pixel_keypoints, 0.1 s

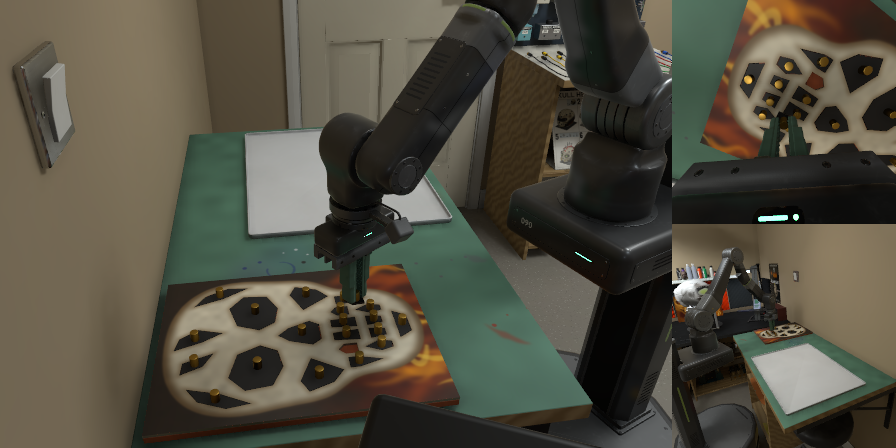R 27 96 826, 1 86 51, -74 35 -57, 11. Base. Camera 571, 0 -86 -51

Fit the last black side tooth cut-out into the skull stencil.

R513526455518630453507639461 B500500500
